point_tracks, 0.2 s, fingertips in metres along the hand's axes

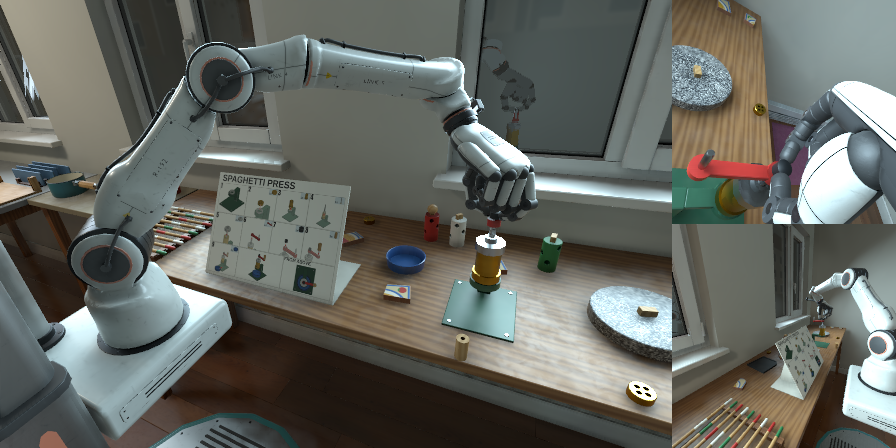R 320 -9 723, 6 91 41, 61 29 -74, 5, tips 25 47 154, 26 83 157, 9 64 89, -15 61 80, -31 59 73. Base. Camera 1397, -7 -88 -46
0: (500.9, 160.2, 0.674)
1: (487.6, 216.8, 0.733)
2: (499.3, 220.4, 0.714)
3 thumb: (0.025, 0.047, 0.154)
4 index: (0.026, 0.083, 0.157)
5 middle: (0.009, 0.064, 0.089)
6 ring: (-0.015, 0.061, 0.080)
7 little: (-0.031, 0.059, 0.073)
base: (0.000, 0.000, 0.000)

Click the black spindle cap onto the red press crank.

0: (500.8, 160.6, 0.674)
1: (487.0, 216.9, 0.734)
2: (499.9, 220.8, 0.713)
3 thumb: (0.025, 0.044, 0.154)
4 index: (0.026, 0.084, 0.157)
6 ring: (-0.015, 0.061, 0.079)
7 little: (-0.030, 0.059, 0.073)
